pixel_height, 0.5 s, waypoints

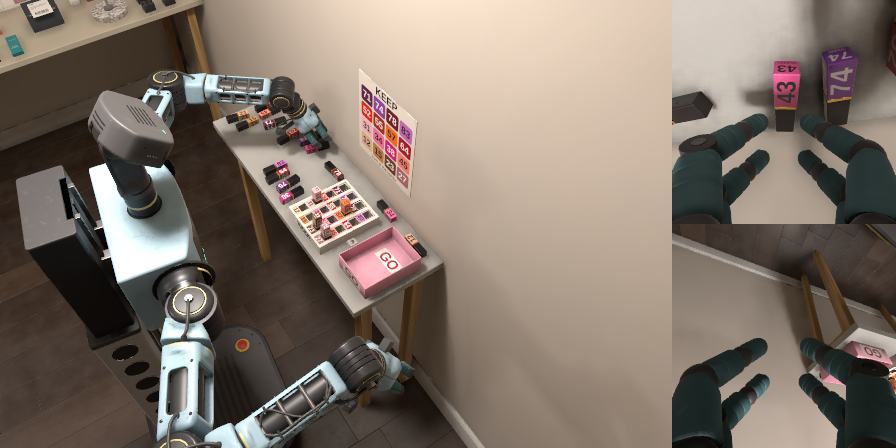R 60 1042 472, 28 88 37, -80 0 60, 27, tips 19 -22 131, 19 21 131, -19 21 131, -19 -21 131. L -92 1180 1279, 43 89 16, -34 0 94, 26, tips 19 21 131, 19 -21 131, -19 -21 131, -19 21 131. Base. Camera 1228, -3 78 62, 100 4 0

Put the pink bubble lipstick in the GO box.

R387366186500500500501t500500500i500500500m500500500r500500500 L321142025500500500497t500497500i500503500m500502500r500498500
